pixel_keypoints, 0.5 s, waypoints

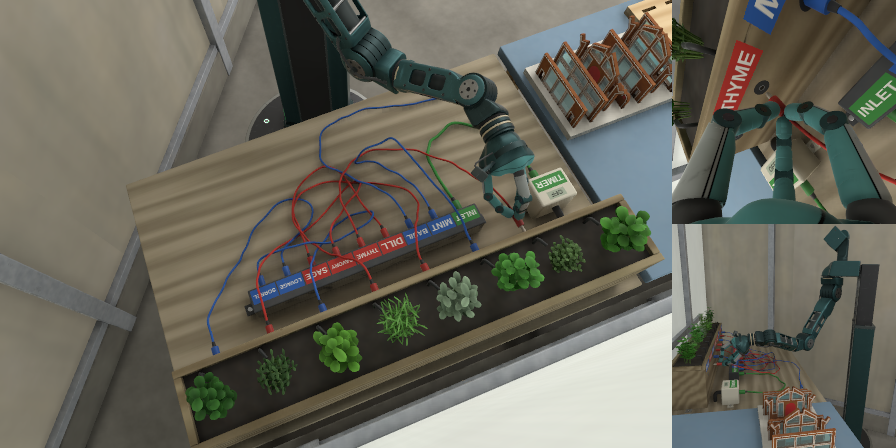R 353 -28 993, 29 87 40, -23 -34 91, 6, tips 0 -14 153, 8 5 152, -9 5 152. Base. Camera 1057, -4 -36 -93

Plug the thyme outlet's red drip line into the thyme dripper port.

R668397498681483501675477496t500500500i487493493m513493493 B500500500
